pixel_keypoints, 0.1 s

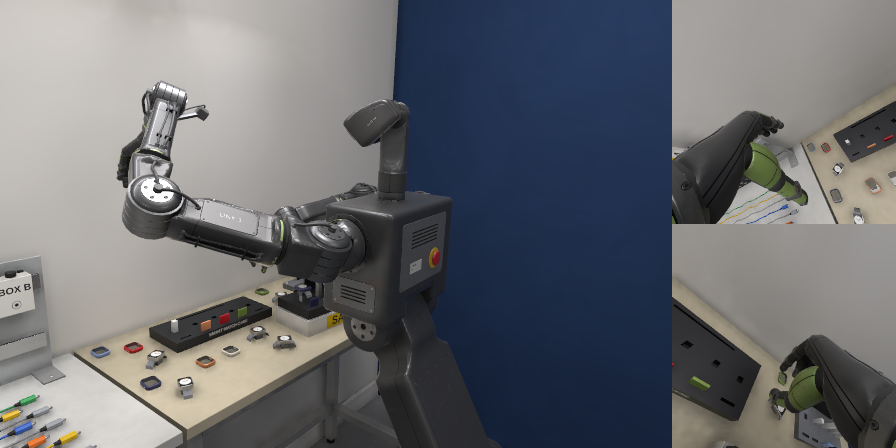R -242 129 1548, -8 88 46, -75 -36 55, 18, tips 15 22 125, 16 67 126, 6 43 74, -10 40 66, -21 39 59. L -430 -88 1156, -3 97 23, 80 16 -58, 96, tips 15 12 123, 21 -106 124, 4 -106 125, -13 -107 122, -28 -104 102. Base. Camera 657, 3 -97 -23

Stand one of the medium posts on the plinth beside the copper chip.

R434503530436555530430549526t500505499i500497499m500501500r500500499l500500500 L313364500 B500500500
